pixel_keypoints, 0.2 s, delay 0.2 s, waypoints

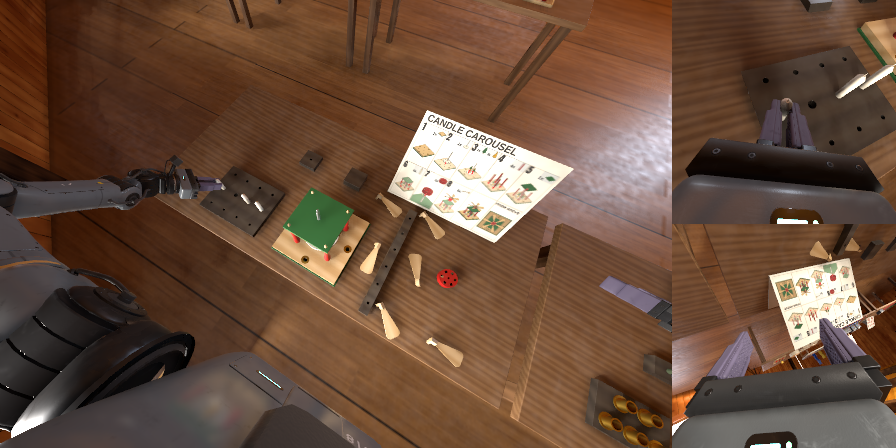R 590 136 453, -12 -39 91, -91 -31 -26, 94. L -440 -147 826, 67 -12 73, 50 81 -32, 13. Base. Head 30 69. Camera 772, 0 -36 -93

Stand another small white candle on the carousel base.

R876676500804608500772588500 L316409337364420354363412351 B500500500
